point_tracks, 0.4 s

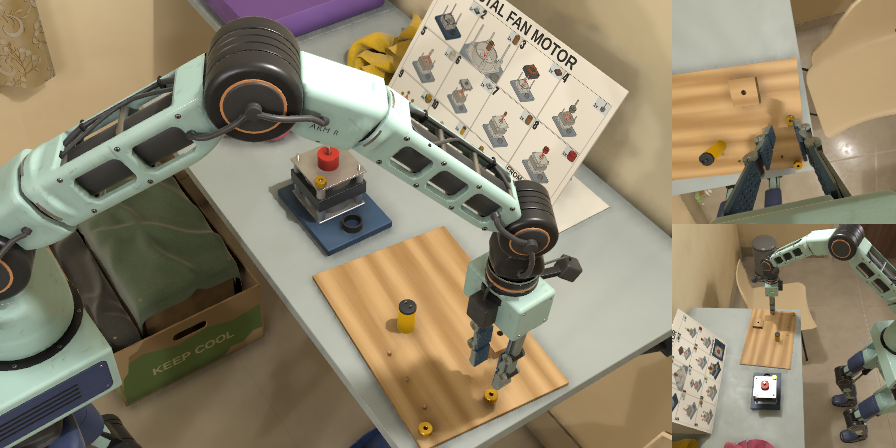R 209 187 1215, -1 68 73, 57 60 -56, 34. Base. Camera 1092, 0 -69 -73
0: (503.2, 307.0, 1.127)
1: (477.4, 348.5, 1.230)
2: (503.9, 376.1, 1.200)
base: (0.000, 0.000, 0.000)

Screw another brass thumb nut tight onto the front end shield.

0: (506.4, 322.9, 1.132)
1: (481.0, 363.4, 1.234)
2: (507.8, 390.8, 1.204)
